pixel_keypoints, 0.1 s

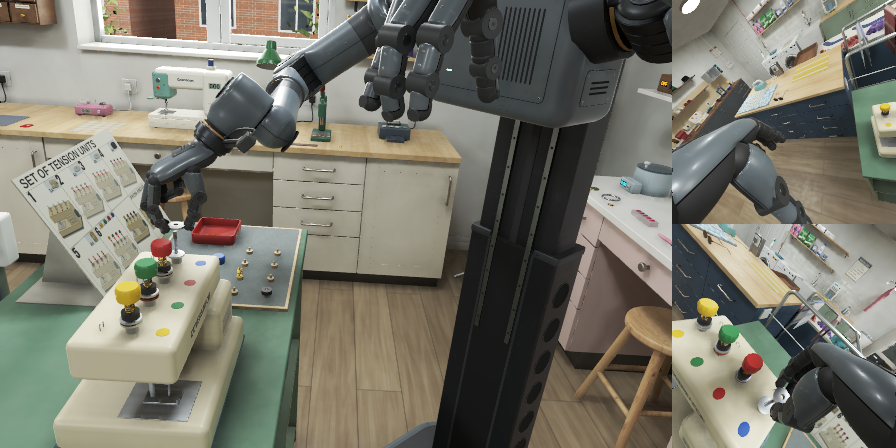R -259 -3 822, -9 92 38, -95 3 -30, 20, tips 16 27 124, 25 63 125, 6 64 125, -14 43 57. L 79 -101 385, -6 92 40, 78 -20 59, 96, tips 17 13 122, 29 -106 123, 6 -107 125, -18 -107 121. Camera 597, 6 -92 -40

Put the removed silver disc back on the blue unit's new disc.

R337393500347501497331501503t501508498i500495499m500498499r500500501 L629090500
